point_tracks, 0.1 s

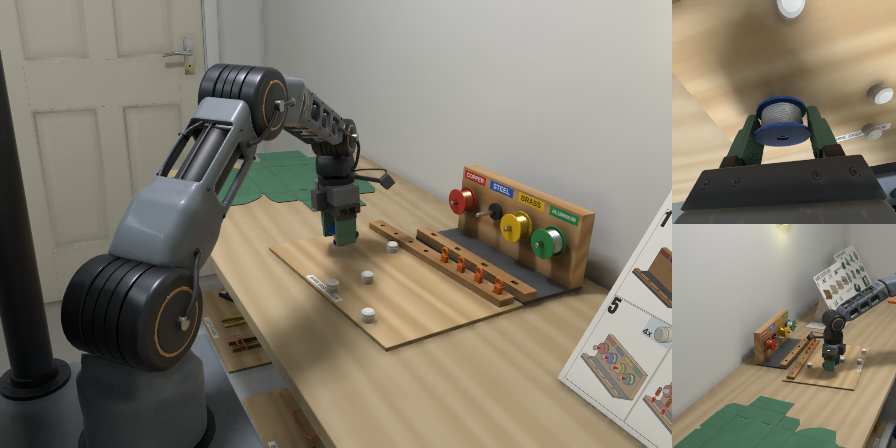R 6 19 1210, 5 95 31, 40 26 -88, 53. Base. Camera 1314, 2 -93 -37
0: (334.8, 172.3, 1.174)
1: (330.5, 227.6, 1.243)
2: (345.9, 237.9, 1.178)
base: (0.000, 0.000, 0.000)

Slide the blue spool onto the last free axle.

0: (336.5, 173.0, 1.164)
1: (342.6, 228.2, 1.231)
2: (357.3, 235.7, 1.175)
